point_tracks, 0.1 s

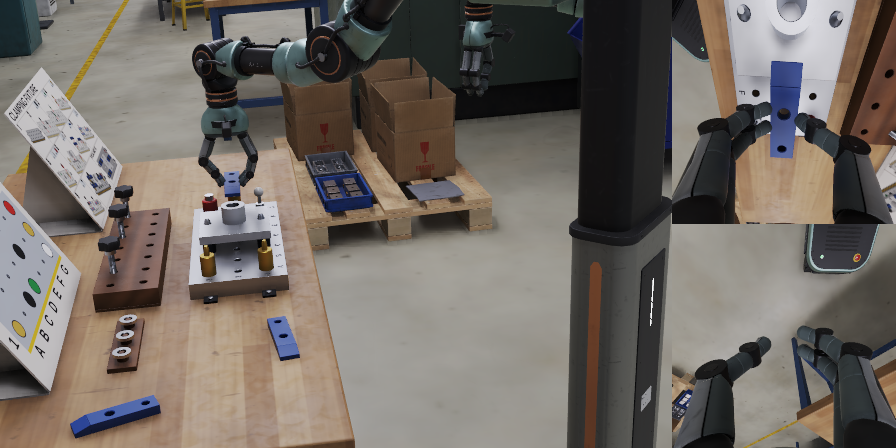R 316 -304 2142, 6 93 36, -55 34 -77, 28, tips 0 -23 145, 12 22 146, -12 22 146. L -204 -90 1898, 7 93 36, -99 11 -8, 24, tips 0 20 145, 12 -21 146, -12 -21 146. Base. Camera 692, -6 -93 -37
0: (478.0, 30.5, 2.098)
1: (483.3, 82.6, 2.160)
2: (473.8, 87.6, 2.123)
3: (0.000, -0.023, 0.145)
4: (0.012, 0.022, 0.146)
5: (-0.012, 0.022, 0.146)
10: (223.3, 117.4, 1.855)
11: (219.1, 178.1, 1.896)
12: (241.7, 175.7, 1.900)
13: (0.000, 0.020, 0.145)
14: (0.012, -0.021, 0.146)
15: (-0.012, -0.021, 0.146)
base: (0.000, 0.000, 0.000)

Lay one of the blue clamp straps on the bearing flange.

0: (478.1, 30.5, 2.098)
1: (483.4, 82.5, 2.160)
2: (473.9, 87.6, 2.123)
5: (-0.012, 0.023, 0.146)
10: (223.7, 120.6, 1.859)
11: (223.3, 180.6, 1.902)
12: (238.1, 179.0, 1.905)
13: (0.000, -0.002, 0.136)
14: (0.012, -0.002, 0.139)
15: (-0.012, -0.002, 0.139)
base: (0.000, 0.000, -0.001)
